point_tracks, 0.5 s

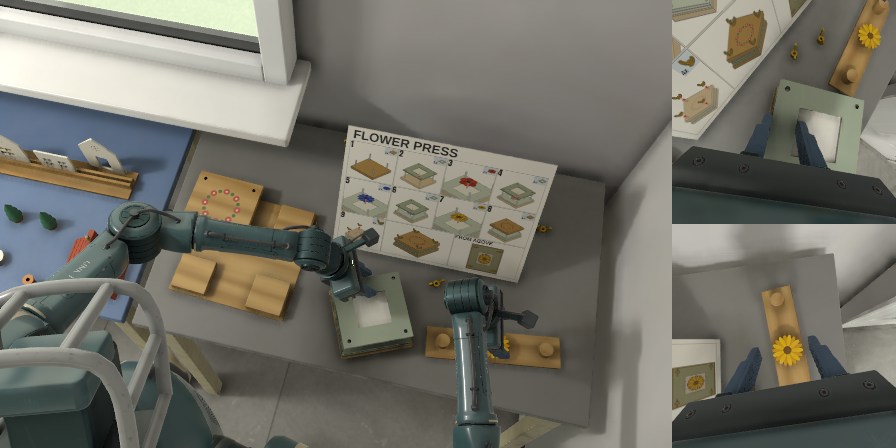R 315 210 1300, 47 42 77, -9 90 -43, 65. L 62 116 1364, 49 34 80, 18 86 -48, 34. Base. Camera 1358, 0 -43 -90
0: (482.2, 313.6, 1.207)
1: (501.4, 312.5, 1.318)
2: (501.9, 356.0, 1.281)
10: (336.4, 263.7, 1.268)
11: (368.9, 294.0, 1.351)
12: (363.4, 269.5, 1.377)
base: (0.000, 0.000, 0.000)

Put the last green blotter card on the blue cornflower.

0: (482.2, 313.7, 1.207)
1: (501.3, 312.5, 1.318)
2: (501.8, 356.1, 1.281)
10: (335.7, 264.9, 1.268)
11: (368.0, 294.2, 1.352)
12: (362.9, 271.4, 1.376)
